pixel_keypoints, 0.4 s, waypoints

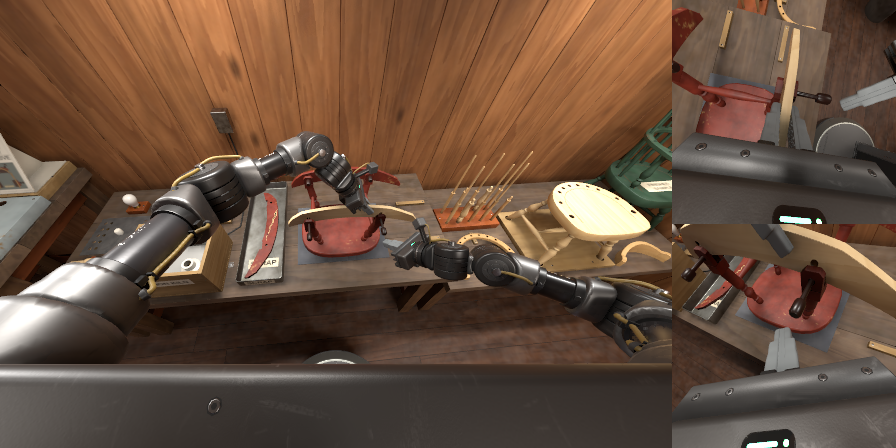R 162 62 700, -51 -12 85, 76 -52 39, 0. L 107 -50 728, 56 43 71, 9 82 -57, 12. Base. Camera 828, 0 -59 -81

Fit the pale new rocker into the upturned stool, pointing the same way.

R582541499 L513452526532484526531477517 B500500500
